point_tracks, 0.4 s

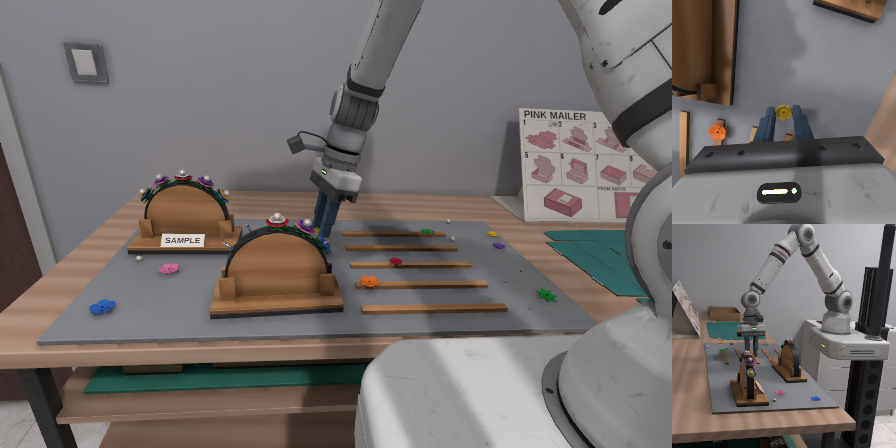R -28 6 704, -26 90 34, -41 -42 81, 24. Base. Camera 367, 5 -91 -41
0: (337.1, 165.7, 0.664)
1: (325.0, 231.0, 0.686)
2: (316.2, 221.1, 0.722)
base: (0.000, 0.000, 0.000)

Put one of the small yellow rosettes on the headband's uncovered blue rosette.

0: (368.6, 161.4, 0.616)
1: (337.1, 226.9, 0.628)
2: (330.3, 216.7, 0.664)
